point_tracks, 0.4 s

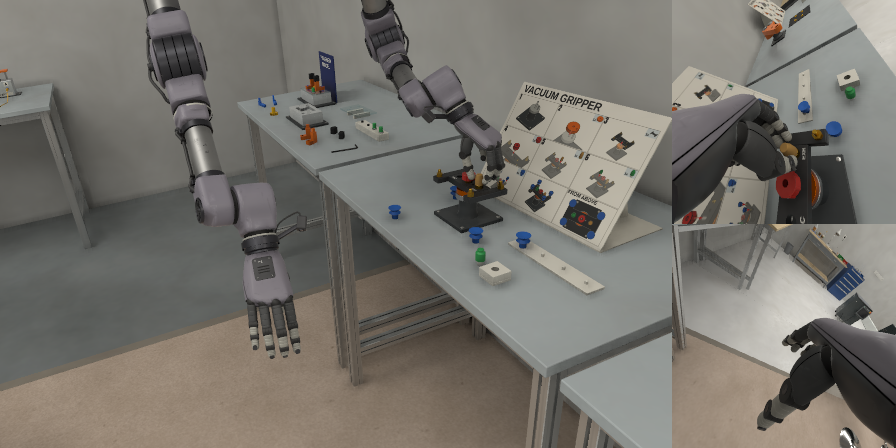R -90 181 973, 8 89 46, 23 43 -87, 96, tips 15 -12 123, 26 105 124, 5 106 125, -16 106 122, -40 102 103. L 329 -110 1278, 9 89 46, -75 -24 61, 22, tips 15 -28 124, 22 -66 126, 5 -66 125, -11 -40 66, -27 -37 60. Base. Camera 640, -8 -89 -46
0: (274.5, 268.1, 0.918)
1: (278.8, 307.6, 1.024)
2: (289.0, 346.9, 0.922)
3: (0.015, -0.012, 0.123)
4: (0.026, 0.105, 0.124)
5: (0.005, 0.106, 0.125)
6: (-0.016, 0.106, 0.122)
7: (-0.040, 0.102, 0.103)
10: (480.0, 124.6, 1.223)
11: (470.0, 173.3, 1.291)
12: (486.7, 176.8, 1.265)
13: (0.015, -0.028, 0.124)
14: (0.022, -0.066, 0.126)
15: (0.005, -0.066, 0.125)
16: (-0.011, -0.040, 0.066)
17: (-0.027, -0.037, 0.060)
base: (0.000, 0.000, 0.000)

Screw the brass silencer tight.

0: (274.5, 268.1, 0.918)
1: (278.8, 307.7, 1.023)
2: (288.9, 346.9, 0.922)
10: (480.1, 124.6, 1.223)
11: (474.6, 174.0, 1.285)
12: (482.0, 176.0, 1.271)
13: (0.015, -0.035, 0.125)
14: (0.021, -0.058, 0.126)
15: (0.005, -0.059, 0.125)
16: (-0.012, -0.040, 0.065)
17: (-0.027, -0.037, 0.059)
